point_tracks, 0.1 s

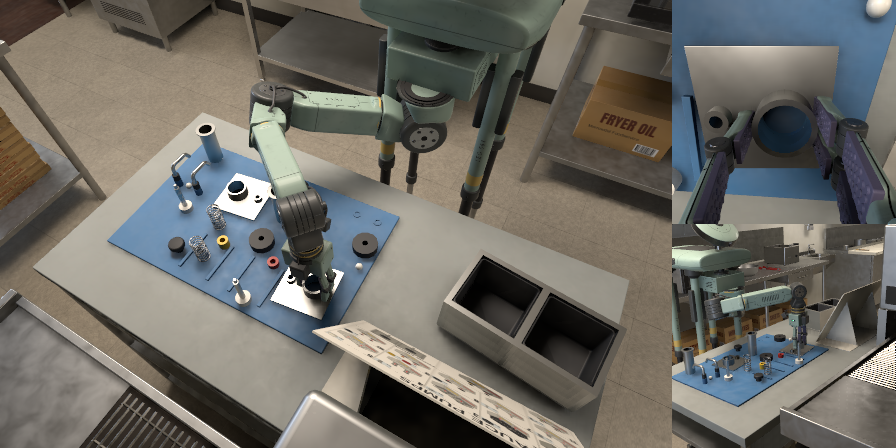R -47 127 944, 5 59 81, 91 30 -28, 49. Base. Camera 1774, -5 -59 -81
0: (307.1, 252.6, 0.847)
1: (298.2, 277.5, 0.953)
2: (327.8, 288.5, 0.934)
base: (0.000, 0.000, 0.000)

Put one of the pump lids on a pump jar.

0: (306.9, 251.3, 0.843)
1: (300.0, 277.2, 0.948)
2: (325.7, 286.8, 0.932)
